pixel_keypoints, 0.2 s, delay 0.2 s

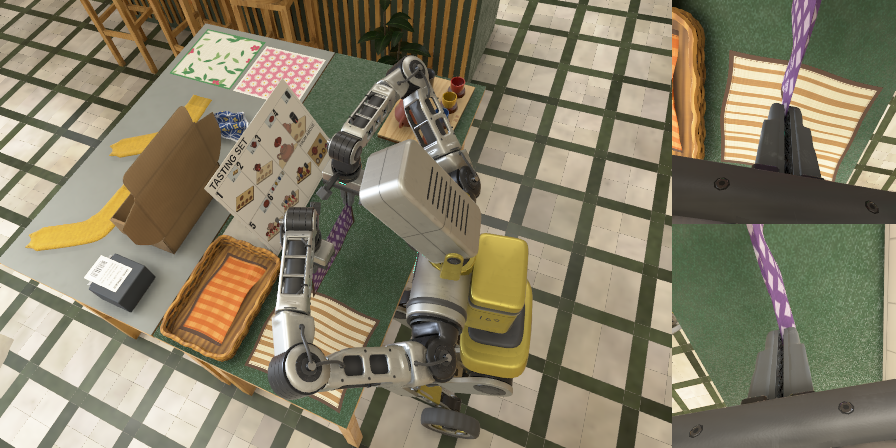R 32 -62 1208, 6 50 86, -90 -34 26, 3. L -57 102 1119, 6 50 86, 90 35 -27, 3. Base. Camera 1186, -10 -52 -85

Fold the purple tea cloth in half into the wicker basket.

R497436477500478480495475478 L455547474463582479457577477 B500500500
